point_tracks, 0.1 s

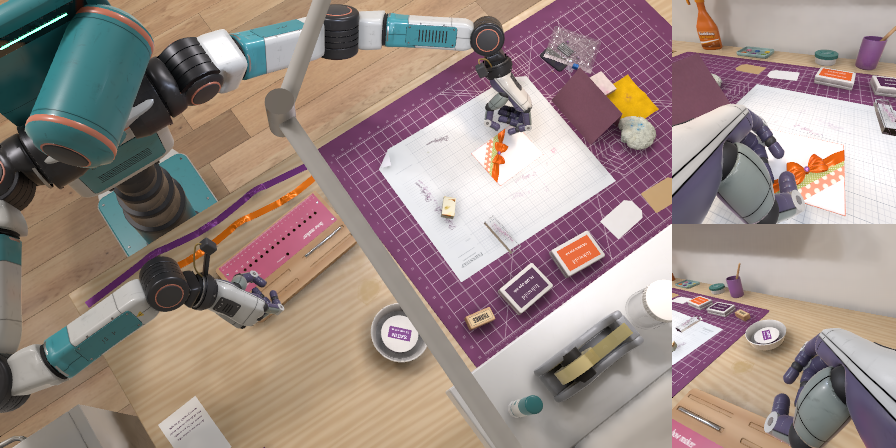R -125 121 1252, 41 -21 89, 71 68 -17, 1, tips 17 33 104, 18 62 104, 6 36 87, -9 32 78, -18 32 70. L 372 -203 1483, -22 79 57, -95 -31 8, 4, tips 17 -31 104, 18 -64 105, 6 -36 87, -9 -31 78, -19 -32 70. Camera 1372, 0 -33 -94
0: (234.4, 307.3, 1.146)
1: (265.2, 283.0, 1.254)
2: (272.9, 290.7, 1.250)
3: (0.017, 0.033, 0.104)
4: (0.018, 0.062, 0.104)
5: (0.006, 0.036, 0.087)
6: (-0.009, 0.032, 0.078)
7: (-0.018, 0.032, 0.070)
10: (521.2, 83.7, 1.415)
11: (495.8, 130.9, 1.484)
12: (506.1, 134.1, 1.482)
13: (0.017, -0.031, 0.104)
14: (0.018, -0.064, 0.105)
15: (0.006, -0.036, 0.087)
16: (-0.009, -0.031, 0.078)
17: (-0.019, -0.032, 0.070)

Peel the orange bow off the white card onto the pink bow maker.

0: (234.4, 307.3, 1.146)
1: (265.2, 283.0, 1.254)
2: (272.8, 290.7, 1.250)
3: (0.018, 0.034, 0.103)
5: (0.007, 0.036, 0.087)
7: (-0.018, 0.033, 0.070)
10: (520.2, 95.3, 1.410)
11: (495.1, 139.7, 1.488)
12: (505.3, 142.9, 1.486)
17: (-0.018, -0.033, 0.070)
